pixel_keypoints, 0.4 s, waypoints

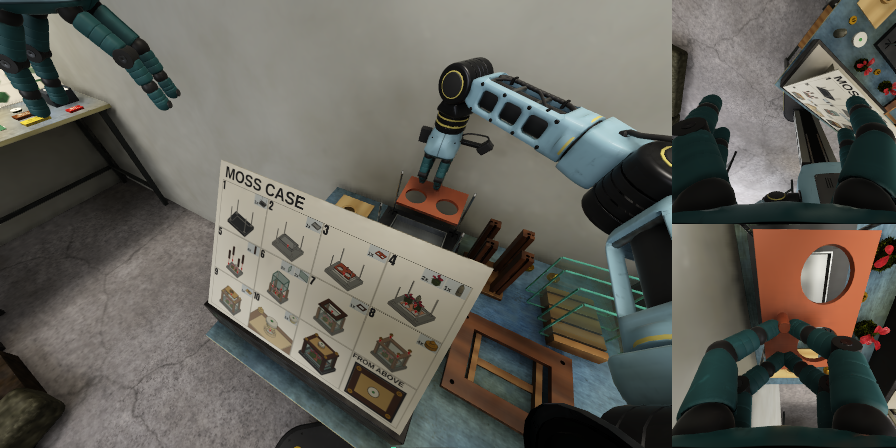R 233 -109 610, 1 67 75, -51 64 -57, 4, tips 19 -10 130, 19 10 131, -19 5 130, -19 -5 130. L -276 -155 299, 0 67 74, 99 -11 10, 112, tips 19 66 131, 19 -66 131, -19 -66 131, -19 66 131. Base. Head -8 48. Camera 599, 0 -67 -74

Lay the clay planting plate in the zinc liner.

R591429631580480607578486615t500523488i500461472m500469475r500531475 L176112501329303501212312501 B500500500
